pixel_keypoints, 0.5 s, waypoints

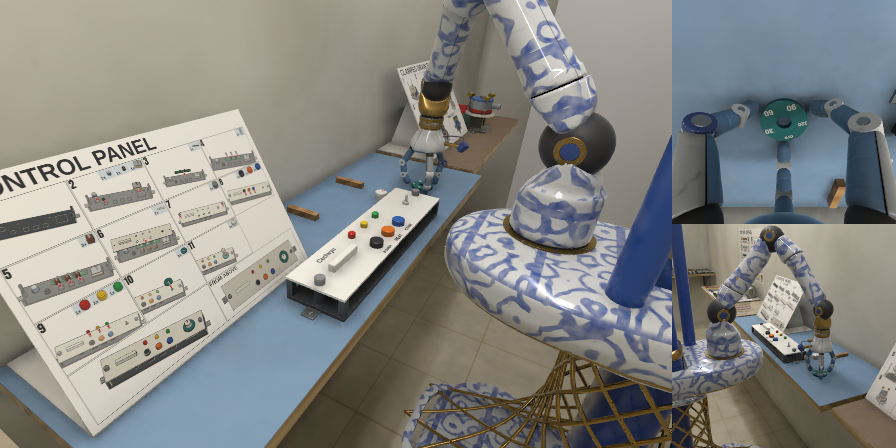R 235 -114 1103, -3 88 47, -87 21 -45, 67, tips 0 -41 147, 36 21 146, -36 20 146. Base. Camera 433, 3 -88 -48

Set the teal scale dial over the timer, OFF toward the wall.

R591373500596433499573440502t500503500i499499500m502499500 B500500500
